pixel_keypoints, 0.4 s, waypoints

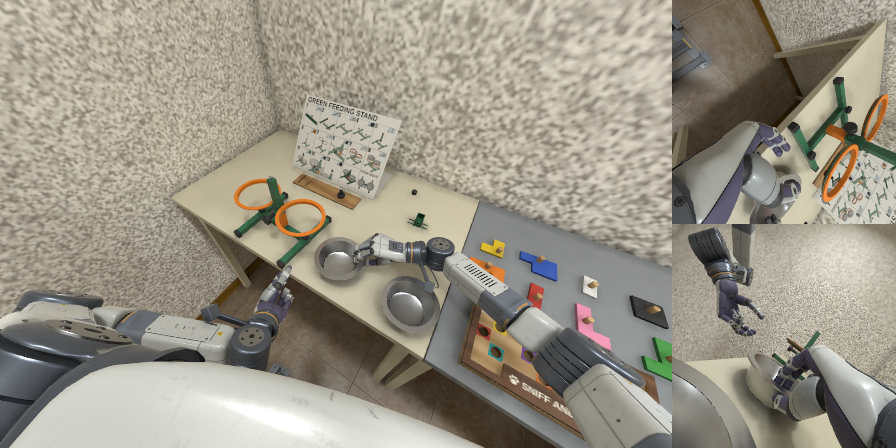R 71 110 699, -67 38 63, -72 -54 -43, 9, tips 15 34 124, 24 58 125, 6 58 126, -10 40 66, -22 39 59. L -135 134 615, 37 -70 60, 40 -47 -79, 46, tips 15 -17 125, 24 -77 126, 7 -77 125, -9 -40 66, -22 -39 60. Base. Head 17 50. Camera 1499, 0 -65 -76

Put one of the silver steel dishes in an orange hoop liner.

R555534500525556497520551503t500505499i499496499m500495500r500500500l500500500 L422638500451569505446578495t500500500i500500500m500500500r500500500l500500500 B500500500
